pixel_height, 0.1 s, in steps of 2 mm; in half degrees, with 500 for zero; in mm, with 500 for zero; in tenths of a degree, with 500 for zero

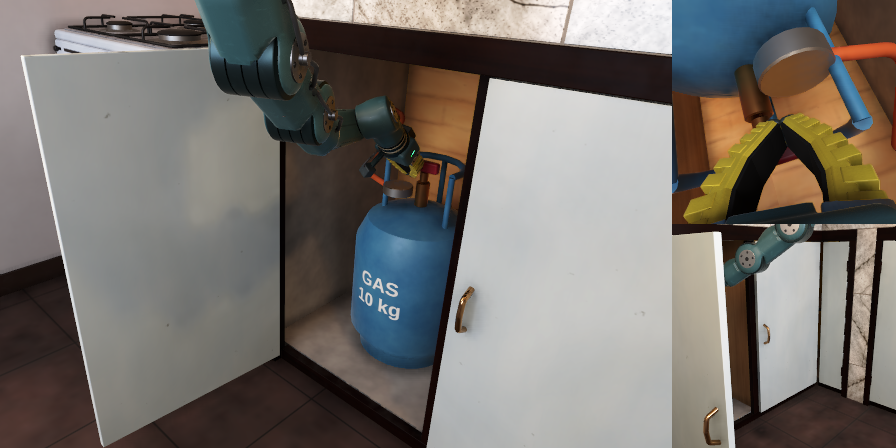R 196 378 1126, 44 66 61, -75 -10 66, 0. Base. Camera 901, 2 42 91, 100 -5 0

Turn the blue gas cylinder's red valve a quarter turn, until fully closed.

R412167263501500500501 B500500500
